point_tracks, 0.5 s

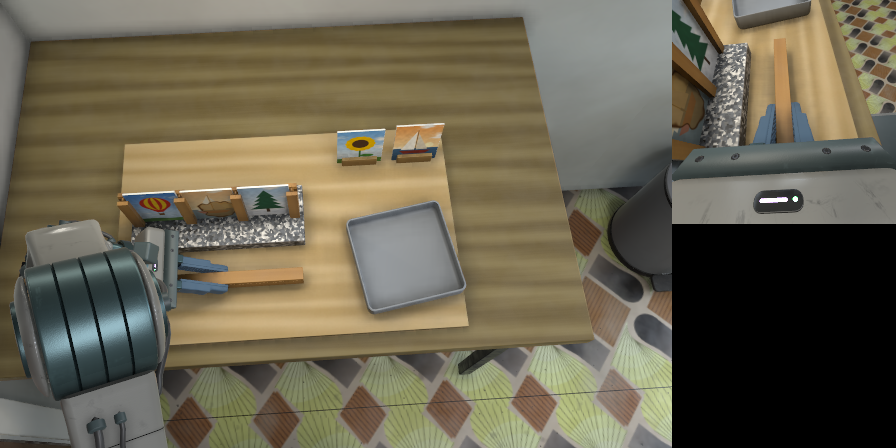R -175 82 896, 79 17 59, 7 93 -37, 18. Base. Camera 893, 0 -37 -93
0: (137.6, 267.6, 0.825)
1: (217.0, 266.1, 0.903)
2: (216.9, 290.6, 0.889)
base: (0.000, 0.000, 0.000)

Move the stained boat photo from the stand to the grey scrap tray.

0: (138.5, 268.4, 0.829)
1: (217.6, 259.2, 0.911)
2: (217.3, 299.2, 0.888)
